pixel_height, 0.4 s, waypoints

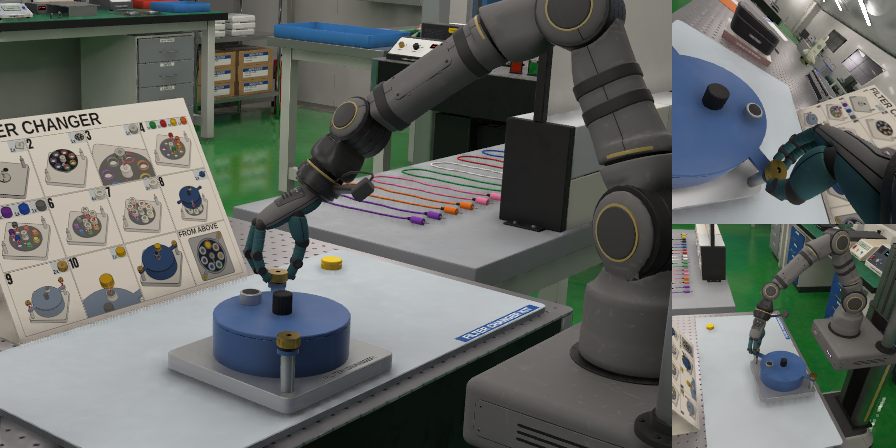R -58 438 1390, 1 100 0, -99 1 -17, 18, tips 11 23 104, 20 55 105, 6 54 105. Base. Camera 537, 1 26 97, 100 -4 0

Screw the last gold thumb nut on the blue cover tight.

R277271100500578501485t504517495i498493498m500493497 B500500500
